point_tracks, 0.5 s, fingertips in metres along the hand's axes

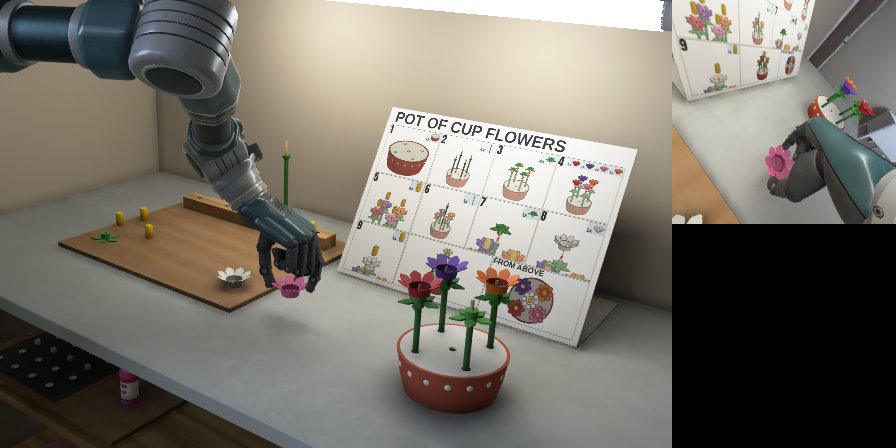R -67 85 1182, -1 94 33, 97 9 -24, 30, tips 15 15 125, 15 77 126, 6 43 73, -10 40 65, -21 39 59. Base. Camera 543, 3 -94 -34
0: (288.6, 203.4, 1.141)
1: (273.8, 278.5, 1.188)
2: (305.8, 282.2, 1.176)
3 thumb: (0.015, 0.015, 0.125)
4 index: (0.015, 0.077, 0.126)
5 middle: (0.006, 0.043, 0.073)
6 ring: (-0.010, 0.040, 0.065)
7 little: (-0.021, 0.039, 0.059)
base: (0.000, 0.000, 0.000)

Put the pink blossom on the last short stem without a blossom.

0: (340.7, 174.7, 1.049)
1: (322.9, 257.6, 1.094)
2: (356.9, 260.8, 1.084)
3 thumb: (0.015, 0.017, 0.125)
4 index: (0.016, 0.075, 0.125)
7 little: (-0.021, 0.039, 0.058)
